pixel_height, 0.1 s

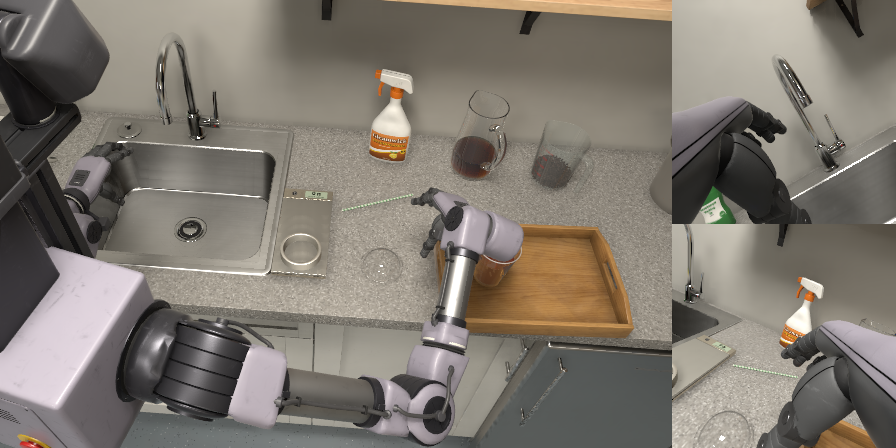R 217 900 755, -37 90 21, -4 -25 97, 96, tips 15 -12 123, 26 104 125, 5 106 125, -16 106 122, -39 101 104. L -439 928 901, 25 71 66, -8 70 -71, 96, tips 15 12 123, 26 -105 124, 5 -106 125, -16 -106 122, -40 -102 103. Base. Camera 1083, 3 77 64, 100 -4 0

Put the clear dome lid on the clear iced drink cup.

R406225169495487486500t500499500i500502500m500500500r500500500l499502500 L121175156500500500500 B500500500
